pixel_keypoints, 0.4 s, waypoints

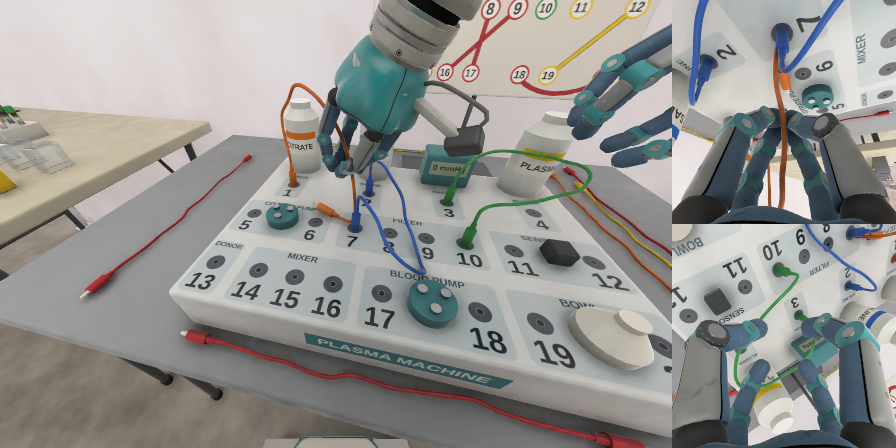R 250 -84 207, -38 52 77, -15 -85 50, 42, tips 0 -28 123, 28 0 123, 0 28 123, -28 0 123. L 7 -74 277, -35 50 80, 4 86 -51, 3, tips 0 8 124, 9 0 124, 0 -9 124, -8 0 124. Base. Head 0 41. Camera 1055, 0 -75 -66

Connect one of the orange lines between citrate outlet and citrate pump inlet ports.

R931108501796401495742331506t500499500i499500500m500500500r499500500 L561233468506407483504391475t500493497i491500496m500509496r509500496 B500500500
